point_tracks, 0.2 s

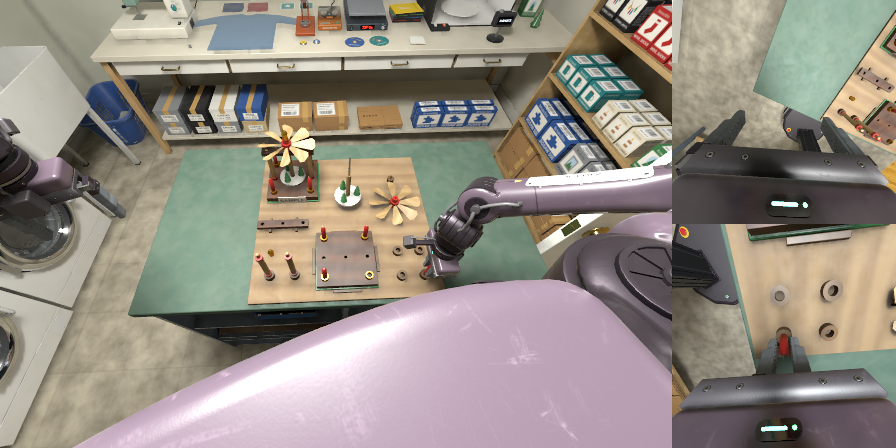R 249 119 713, 0 52 85, -4 -85 52, 19. L -458 -4 482, 0 52 85, 92 -34 21, 110. Base. Head -23 59. Camera 733, 0 -52 -85
0: (443.8, 247.5, 0.611)
1: (429.8, 274.3, 0.703)
2: (426.6, 260.7, 0.723)
10: (13.0, 176.0, 0.380)
11: (120.4, 208.9, 0.496)
12: (40.1, 232.9, 0.469)
base: (0.000, 0.000, 0.000)
head: (-0.405, 1.022)

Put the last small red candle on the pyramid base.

0: (443.9, 247.4, 0.611)
1: (429.4, 272.3, 0.706)
2: (427.1, 262.5, 0.720)
10: (12.7, 176.1, 0.380)
11: (120.3, 208.9, 0.495)
12: (40.0, 233.1, 0.469)
head: (-0.402, 1.022)
